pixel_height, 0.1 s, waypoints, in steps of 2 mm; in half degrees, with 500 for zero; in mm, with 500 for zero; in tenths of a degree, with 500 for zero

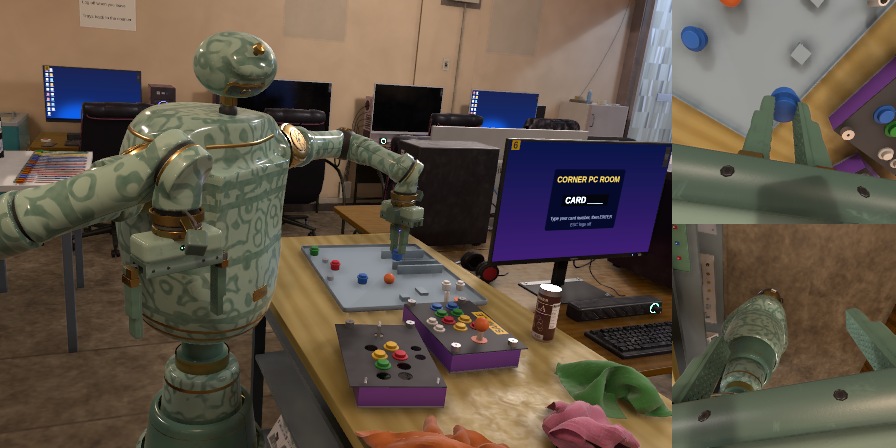R -191 352 731, 1 100 1, -73 1 -68, 110. L 199 468 1470, 0 100 0, 66 0 -75, 19. Base. Camera 1463, 2 27 96, 100 -7 0

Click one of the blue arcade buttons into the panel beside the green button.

R177315556500500500500 L405257497500532500481 B500500500
